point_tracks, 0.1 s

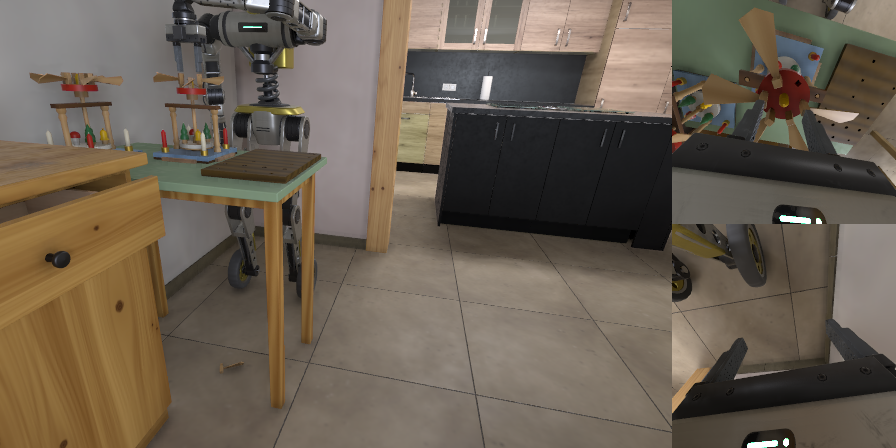R -566 -158 1926, 2 91 42, -99 -5 16, 110. L -467 -497 1163, -4 93 36, 98 11 -19, 54. Base. Camera 1032, 4 -93 -36
0: (224.3, 170.9, 1.876)
1: (239.4, 193.4, 1.916)
2: (216.2, 192.6, 1.936)
10: (184.3, 24.5, 1.120)
11: (198.9, 67.3, 1.156)
12: (177.9, 66.6, 1.170)
base: (0.000, 0.000, 0.000)

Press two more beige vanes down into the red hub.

0: (224.2, 171.0, 1.876)
1: (239.3, 193.4, 1.915)
2: (216.1, 192.6, 1.936)
10: (185.0, 26.3, 1.122)
11: (199.5, 69.1, 1.158)
12: (178.6, 68.3, 1.172)
